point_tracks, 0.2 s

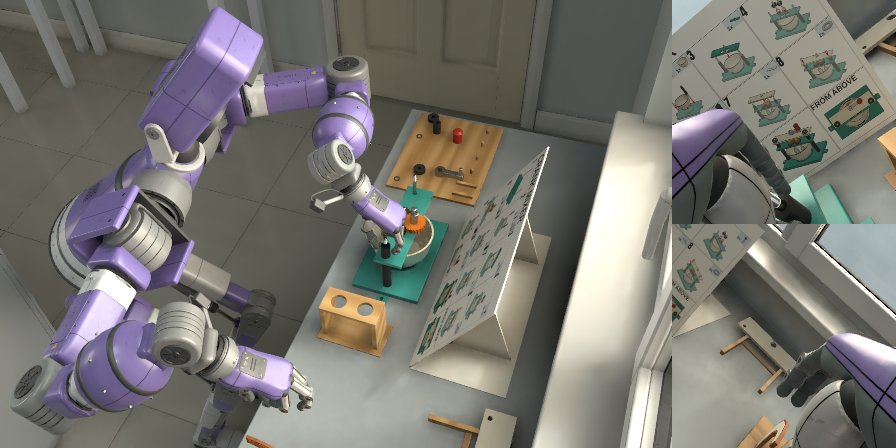R -95 272 1154, 8 66 75, 99 3 -14, 69, tips 15 5 124, 24 89 126, 6 89 126, -10 40 66. L 99 46 1482, 9 65 76, -92 -24 32, 13, tips 15 -28 124, 15 -67 126, 7 -44 66, -10 -41 60. Base. Camera 1287, -8 -66 -75
0: (262.6, 356.5, 1.064)
1: (246.9, 394.6, 1.160)
2: (302.5, 398.1, 1.148)
3: (0.015, 0.005, 0.124)
4: (0.024, 0.089, 0.126)
5: (0.006, 0.089, 0.126)
6: (-0.010, 0.040, 0.066)
10: (381.5, 206.1, 1.392)
11: (376.6, 243.7, 1.488)
12: (391.9, 247.7, 1.477)
13: (0.015, -0.028, 0.124)
14: (0.015, -0.067, 0.126)
15: (0.007, -0.044, 0.066)
16: (-0.010, -0.041, 0.060)
base: (0.000, 0.000, 0.000)

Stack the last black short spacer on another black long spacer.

0: (262.6, 356.4, 1.065)
1: (246.9, 394.5, 1.161)
2: (302.5, 398.0, 1.148)
3: (0.015, 0.004, 0.124)
10: (381.2, 201.4, 1.382)
11: (375.6, 239.4, 1.478)
12: (392.5, 243.8, 1.467)
13: (0.015, -0.026, 0.124)
14: (0.015, -0.069, 0.125)
15: (0.006, -0.044, 0.069)
16: (-0.010, -0.040, 0.064)
